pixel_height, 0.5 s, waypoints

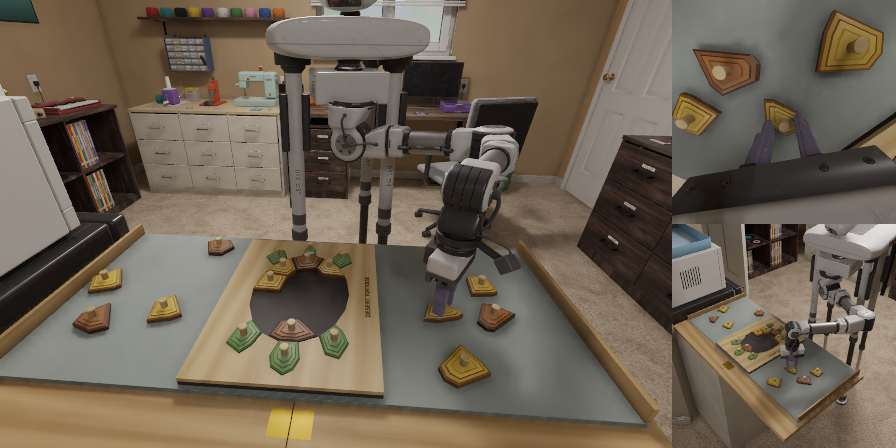R 199 409 451, 0 100 0, -61 0 -79, 29. Base. Camera 449, 0 48 88, 100 -1 0

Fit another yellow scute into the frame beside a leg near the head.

R442302040500500500471 B500500500
